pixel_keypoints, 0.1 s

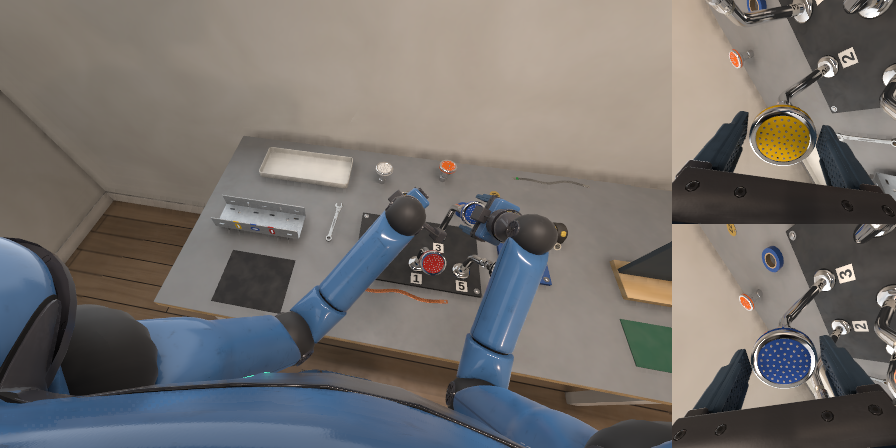R 355 -26 736, 1 -20 98, -42 89 19, 76. L 186 -51 755, 25 -17 95, -71 64 30, 76. Base. Camera 868, 0 -55 -84

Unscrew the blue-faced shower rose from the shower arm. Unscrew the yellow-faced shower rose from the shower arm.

R662497501653466505620499497 L569478501551475500588463502 B500500500
